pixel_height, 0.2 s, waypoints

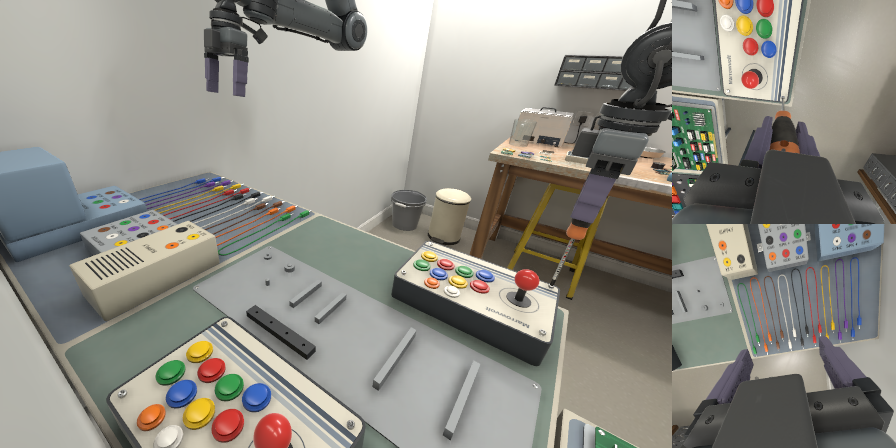R -262 75 798, -10 99 -14, -80 0 60, 94. L 400 192 434, 0 100 2, 64 -2 77, 33. Base. Camera 400, 2 48 88, 100 -4 0

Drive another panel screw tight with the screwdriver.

R224088325 L585208206500558499491 B500500500
